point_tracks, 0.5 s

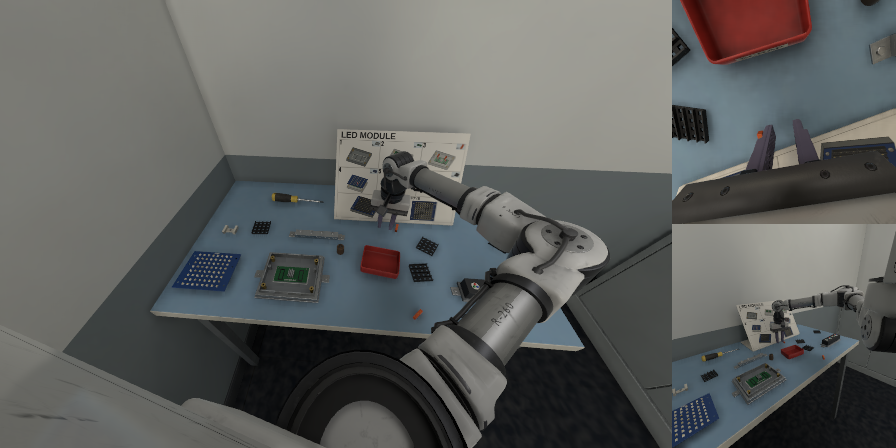R 165 2 750, 1 69 73, -96 -19 19, 26. Base. Camera 579, 0 -69 -72
0: (390.5, 195.8, 0.663)
1: (391.2, 224.9, 0.746)
2: (377.5, 222.3, 0.755)
base: (0.000, 0.000, 0.000)

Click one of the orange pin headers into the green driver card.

0: (404.7, 194.6, 0.670)
1: (403.5, 223.8, 0.752)
2: (389.9, 220.8, 0.762)
